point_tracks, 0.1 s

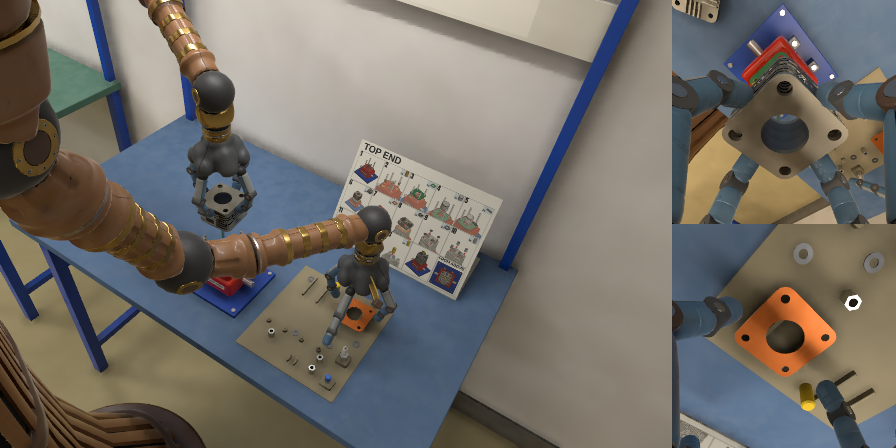R 54 202 1317, -9 71 70, -84 -42 33, 103, tips 0 -61 179, 143 0 160, 0 61 179, -146 0 157. L -267 -60 1227, -9 71 70, 47 -58 66, 80, tips 0 51 178, 50 0 178, 0 -48 178, -49 0 178. Base. Camera 1108, 9 -71 -69
0: (362.2, 272.3, 1.234)
1: (377.4, 314.7, 1.297)
2: (335.7, 291.6, 1.337)
3: (0.000, -0.061, 0.179)
4: (0.143, 0.000, 0.160)
5: (0.000, 0.061, 0.179)
6: (-0.146, 0.000, 0.157)
10: (218.2, 156.8, 1.143)
11: (234.3, 186.3, 1.260)
12: (208.1, 209.7, 1.194)
13: (0.000, 0.051, 0.178)
14: (0.050, 0.000, 0.178)
15: (0.000, -0.048, 0.178)
16: (-0.049, 0.000, 0.178)
base: (0.000, 0.000, 0.000)

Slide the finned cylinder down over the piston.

0: (362.2, 272.4, 1.234)
1: (377.4, 314.9, 1.297)
2: (335.7, 291.8, 1.337)
4: (0.147, 0.000, 0.156)
6: (-0.147, 0.000, 0.158)
10: (217.7, 167.5, 1.140)
11: (232.6, 198.5, 1.250)
12: (208.3, 217.9, 1.195)
13: (0.000, 0.032, 0.172)
14: (0.021, 0.000, 0.168)
15: (0.000, -0.020, 0.168)
16: (-0.022, 0.000, 0.168)
